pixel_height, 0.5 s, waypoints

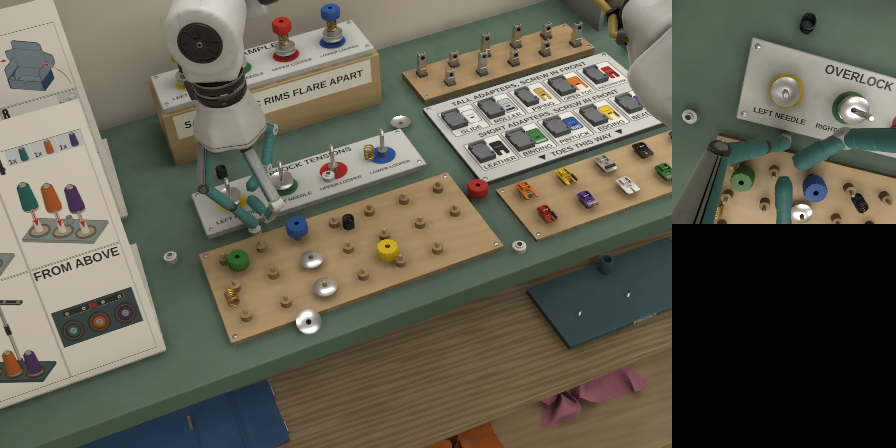R -175 719 747, 1 100 0, 99 -1 10, 9, tips 0 2 199, 14 8 146, -14 8 146. Base. Camera 732, -6 70 71, 100 9 0

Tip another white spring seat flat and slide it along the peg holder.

R203236011500500500501t500495502i500500500m500500500 B500500500
